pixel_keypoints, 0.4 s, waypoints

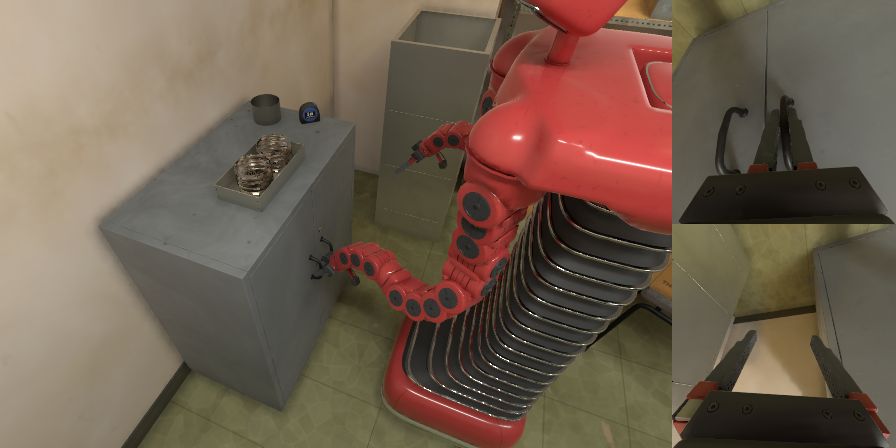R 273 -230 1508, -41 30 86, -68 52 -51, 80. L -60 169 1343, -49 32 81, -58 58 -58, 12. Camera 1616, -1 -70 -71

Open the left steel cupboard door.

R586391500 L500559498482573501486568496
